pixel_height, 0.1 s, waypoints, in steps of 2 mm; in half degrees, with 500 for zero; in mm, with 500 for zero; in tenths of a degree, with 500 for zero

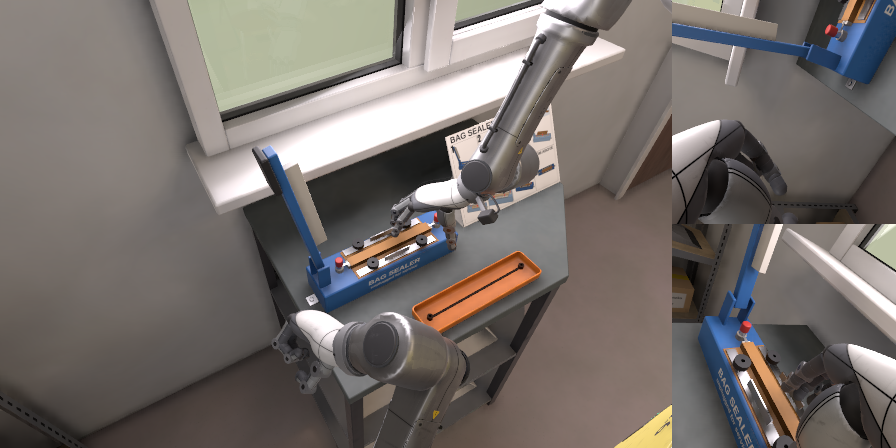R 142 674 576, -5 100 -4, -90 -3 43, 98, tips 9 -5 134, 25 109 136, 7 108 135, -12 109 131. L -98 634 289, -54 82 -21, 45 7 -89, 9, tips 17 -33 122, 19 -69 123, 6 -47 80, -11 -44 71. Base. Camera 1506, -4 73 68, 100 5 0

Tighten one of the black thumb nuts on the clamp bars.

R423237416500499500502t500499500i501501500m500500500r500500500 L293367436500501500501t500500500i500501500m500500500r500500499 B500500500
